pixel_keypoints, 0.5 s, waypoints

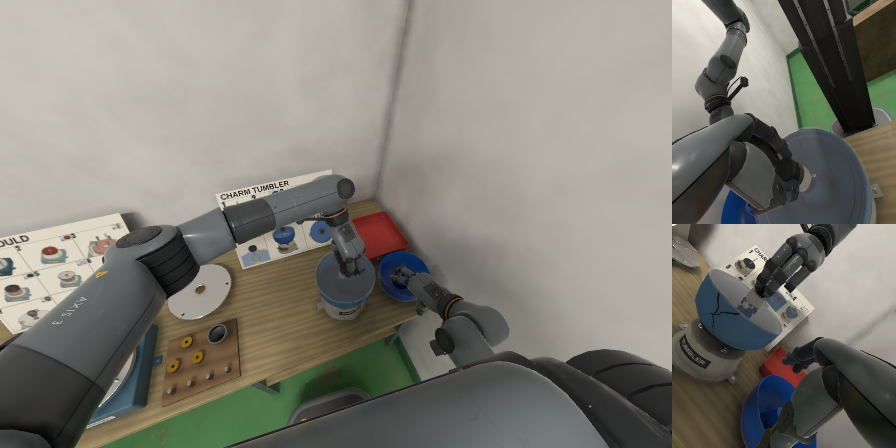R 207 199 647, -7 38 92, -50 -81 30, 96, tips 17 -13 122, 29 106 123, 6 107 125, -13 40 67. L 24 116 633, -1 66 75, -61 -60 52, 27, tips 17 -28 122, 26 -72 124, 6 -71 124, -13 -40 62. Base. Head -14 49. Camera 771, 0 -66 -75

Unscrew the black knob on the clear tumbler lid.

R588594500t500500500i500500500r500499500 L508522500502561478513559521t501492498i499508499m500505499r500499495 B500500500
